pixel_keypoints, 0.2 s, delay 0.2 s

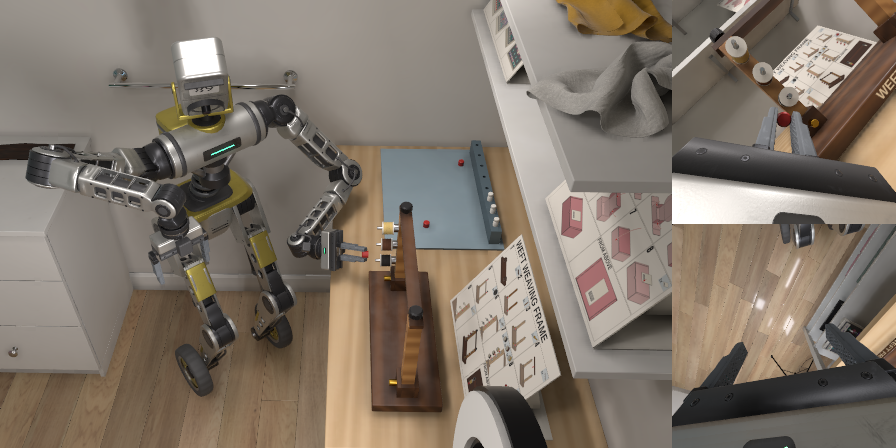R -364 103 1598, 0 73 68, 79 -42 45, 110. L 72 84 1856, 86 11 -49, -1 98 20, 19. Base. Camera 1437, 0 -73 -68

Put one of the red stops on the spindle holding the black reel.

R340508500 L490539497526554494526542495 B500500500
